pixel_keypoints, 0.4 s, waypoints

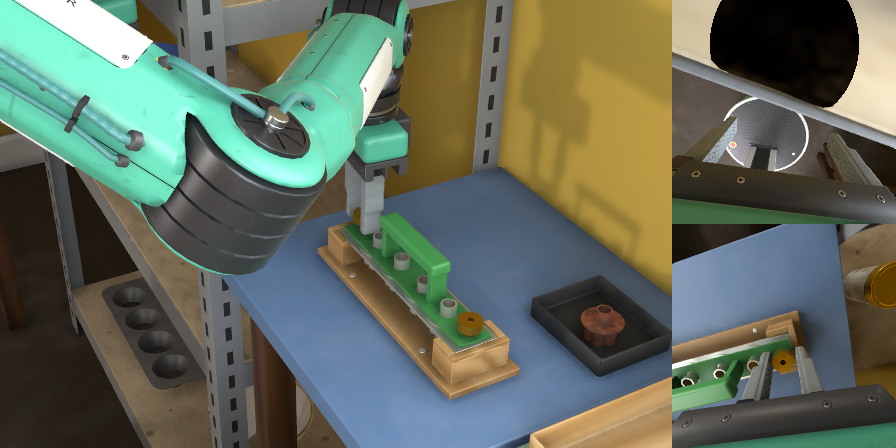R 30 -12 1128, 0 84 55, -37 -51 78, 28. L -255 -145 1151, -1 84 55, 62 43 -65, 110. Base. Camera 666, 0 -84 -55

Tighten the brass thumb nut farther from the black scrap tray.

R528333499548486512505477487 L255148500298334500241272500
